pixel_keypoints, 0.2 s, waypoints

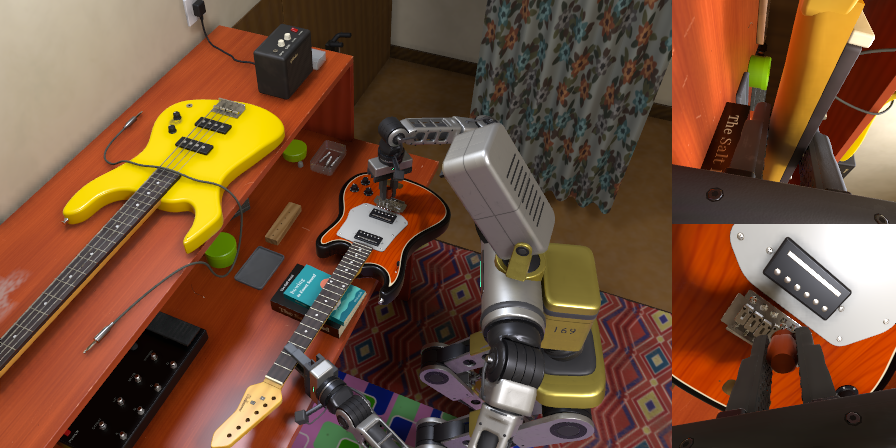R 143 -85 1799, 0 71 70, -91 28 -29, 20. L -103 294 1486, -68 -51 52, 1 -72 -70, 22. Base. Camera 1368, -3 -68 -73

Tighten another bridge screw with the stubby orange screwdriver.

R553404502556455498545454506 L489743502454688507454695497 B500500500
